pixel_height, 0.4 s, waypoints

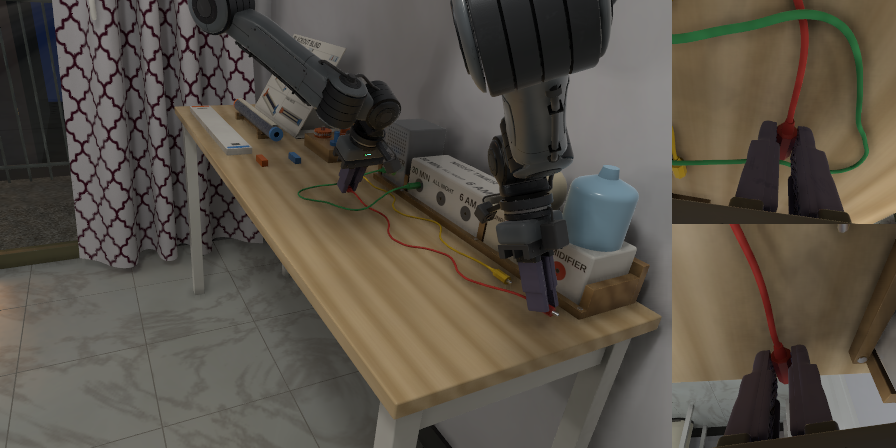R 322 380 590, 26 91 -34, 80 0 60, 14. L 50 375 998, -19 91 37, -88 1 -48, 14. Base. Camera 415, 3 43 90, 100 -7 0

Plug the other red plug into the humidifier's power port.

R545273074500471500486 L361171075499542498487
